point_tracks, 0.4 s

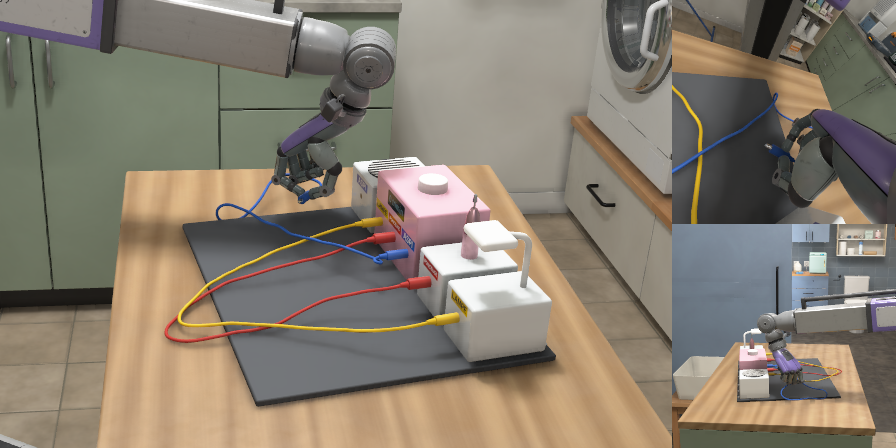R -38 -33 1494, 10 95 29, -86 -7 50, 0, tips 17 37 104, 21 56 103, 7 32 75, -8 28 68, -17 31 58. Base. Camera 675, 4 -90 -44
0: (299.0, 117.4, 1.459)
1: (314.1, 200.3, 1.489)
2: (302.2, 199.5, 1.499)
3: (0.017, 0.037, 0.104)
4: (0.021, 0.056, 0.103)
5: (0.007, 0.032, 0.075)
6: (-0.008, 0.028, 0.068)
7: (-0.017, 0.031, 0.058)
base: (0.000, 0.000, 0.000)

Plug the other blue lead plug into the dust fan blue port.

0: (303.3, 96.8, 1.446)
1: (309.9, 183.0, 1.467)
2: (302.0, 180.8, 1.483)
3: (0.020, 0.048, 0.096)
4: (0.021, 0.047, 0.097)
5: (0.007, 0.032, 0.071)
6: (-0.008, 0.028, 0.064)
7: (-0.016, 0.031, 0.057)
